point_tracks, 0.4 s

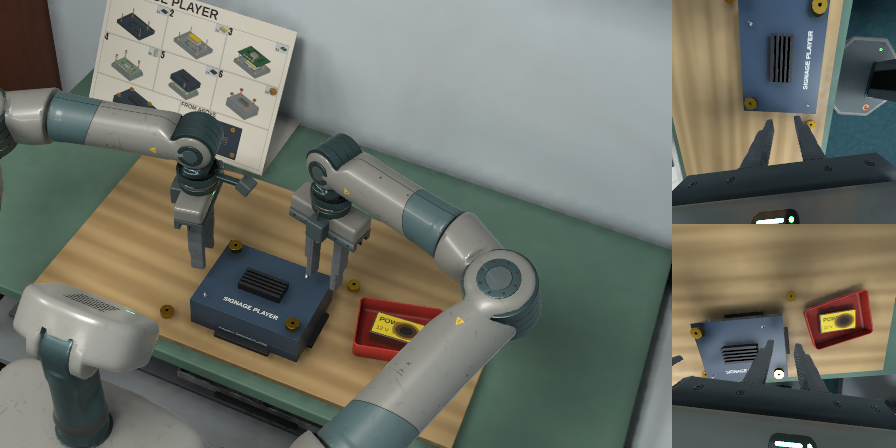R -20 85 1686, -7 69 72, 80 47 -37, 38. L -231 47 1721, -6 68 73, -20 70 -68, 38. Base. Camera 2214, 7 -69 -72
0: (328.2, 224.4, 1.600)
1: (309.7, 265.0, 1.697)
2: (337.2, 281.7, 1.675)
10: (199.0, 201.9, 1.634)
11: (196.5, 262.6, 1.701)
12: (206.4, 238.3, 1.741)
base: (0.000, 0.000, 0.000)

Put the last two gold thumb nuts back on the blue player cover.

0: (355.4, 212.9, 1.672)
1: (333.7, 262.4, 1.752)
2: (365.5, 258.0, 1.765)
10: (166.6, 235.4, 1.624)
11: (176.2, 295.0, 1.693)
12: (164.6, 271.3, 1.728)
